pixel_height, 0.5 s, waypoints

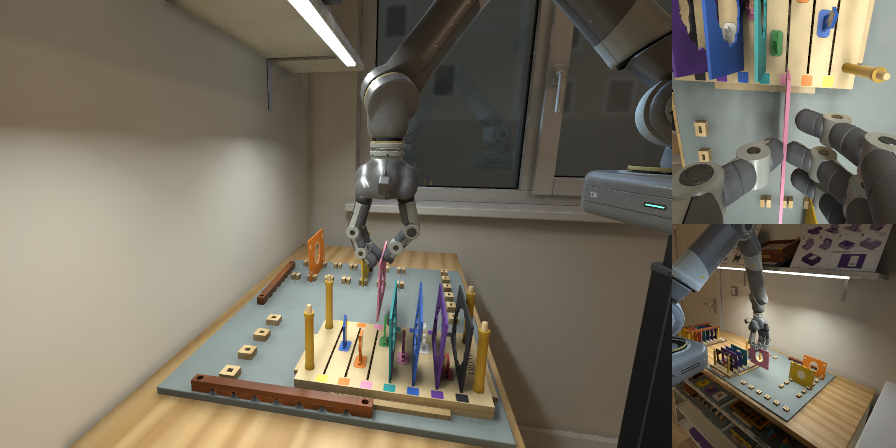R 91 197 670, 0 100 3, -98 0 21, 0, tips 0 -11 175, 30 18 178, 0 10 175, -30 18 178. Base. Camera 361, 0 21 98, 100 -1 0

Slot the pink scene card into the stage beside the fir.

R376272163500500500500t500510495i500499499m500488495r500499499 B500500500
